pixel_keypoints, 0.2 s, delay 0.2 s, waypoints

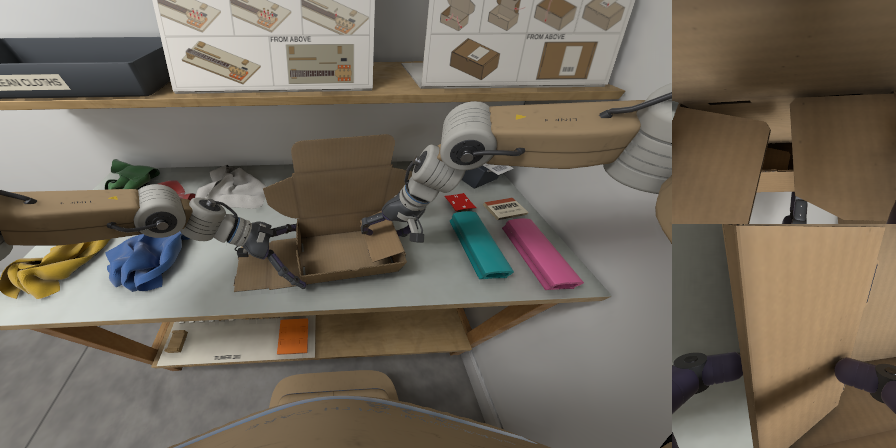R 121 29 581, -24 53 82, -97 -5 -25, 54, tips 0 -32 130, 0 39 130. L -84 76 569, 76 36 53, -10 -75 65, 126, tips 0 82 141, 0 -85 140. Base. Head -3 49. Camera 1307, 0 -66 -75

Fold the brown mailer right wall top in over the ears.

R570475505557516501536514506t500502500i500488501 L423522493466511498469582498t500495502i500512505 B500500500
